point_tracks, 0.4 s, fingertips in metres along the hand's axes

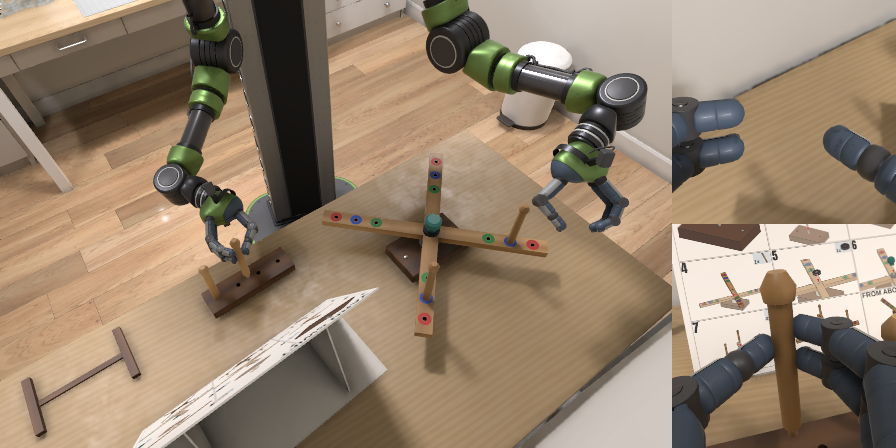R -194 53 901, 42 74 -53, -91 36 -23, 9, tips 0 -13 144, 12 13 147, -12 13 147. L 416 13 780, -2 100 -4, -100 -2 6, 44, tips 0 31 129, 12 -30 131, -12 -30 131. Base. Camera 874, -4 -60 -80
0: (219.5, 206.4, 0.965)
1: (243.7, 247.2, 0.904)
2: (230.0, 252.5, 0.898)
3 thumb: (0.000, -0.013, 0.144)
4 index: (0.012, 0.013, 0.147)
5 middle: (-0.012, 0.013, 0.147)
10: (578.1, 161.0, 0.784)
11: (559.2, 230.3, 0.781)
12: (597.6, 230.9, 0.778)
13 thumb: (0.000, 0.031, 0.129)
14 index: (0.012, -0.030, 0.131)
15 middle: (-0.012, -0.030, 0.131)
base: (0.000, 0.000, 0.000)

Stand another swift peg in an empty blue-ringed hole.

0: (257.4, 192.1, 0.965)
1: (293.5, 226.0, 0.912)
2: (285.2, 231.1, 0.905)
3 thumb: (0.000, 0.001, 0.138)
4 index: (0.012, 0.000, 0.141)
5 middle: (-0.012, 0.000, 0.141)
10: (578.1, 161.1, 0.784)
11: (559.2, 230.5, 0.781)
12: (597.6, 231.1, 0.778)
